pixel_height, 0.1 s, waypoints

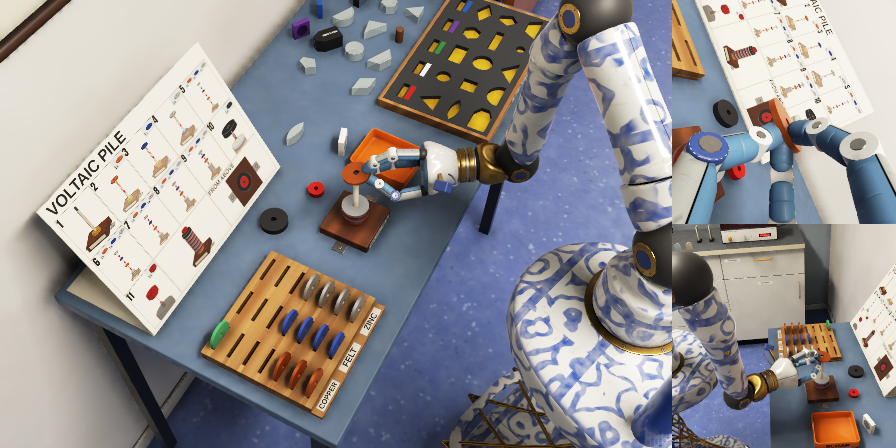R 54 1029 830, -100 8 -4, -7 -50 87, 1, tips 0 -8 145, 10 6 146, -6 1 145. Base. Camera 1171, 0 82 57, 100 0 0

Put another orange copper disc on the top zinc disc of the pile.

R369177128500500500499t500512493i482490488m516493489 B500500500
